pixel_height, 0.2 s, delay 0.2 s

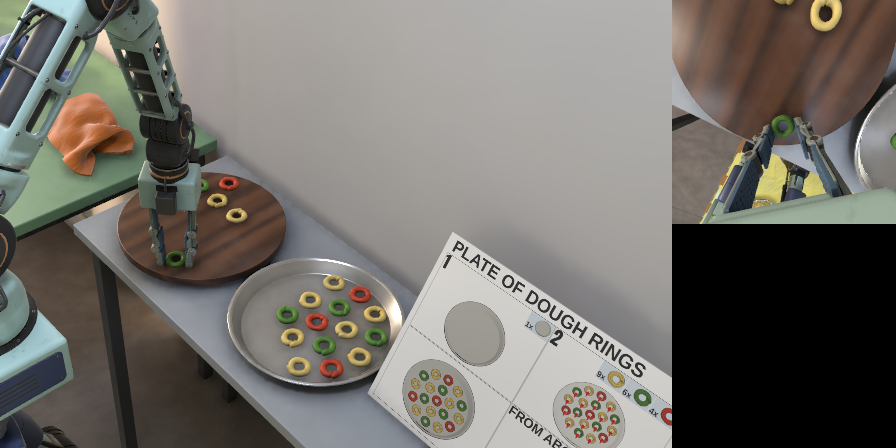R -220 1061 1172, 0 100 -1, 100 0 -3, 37. Base. Camera 1110, 4 64 77, 100 -6 0

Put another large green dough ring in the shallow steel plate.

R174251052500500500494 B500500500
